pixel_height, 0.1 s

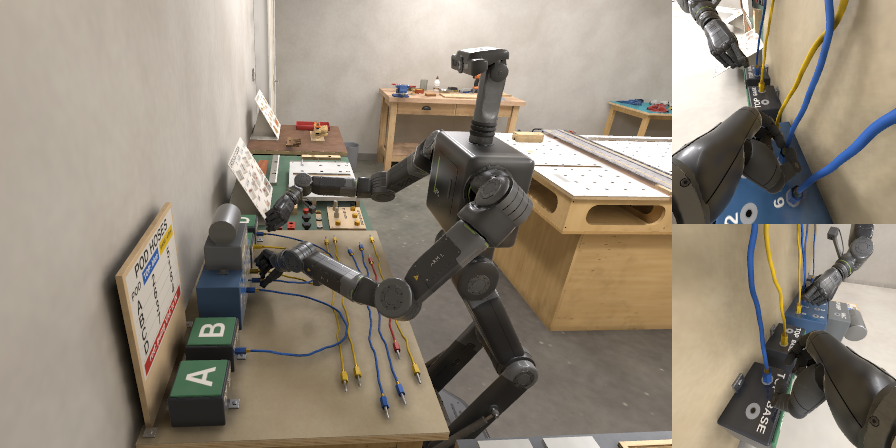R -228 715 1436, -81 57 -15, 19 1 -98, 12, tips 18 28 106, 17 66 107, 7 44 74, -10 40 66, -22 39 60. L -207 745 1132, -73 68 -5, 7 0 -100, 0, tips 27 -34 107, 20 -51 101, 7 -45 63, -10 -41 57, -21 -41 52. Base. Camera 784, 2 43 90, 100 -5 0

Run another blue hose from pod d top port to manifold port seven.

R264227068500500500500t500500500i500500500m500500499r500500500l500500500 L251282039499500501500t495476482i503518493m500500500r500500500l500500499
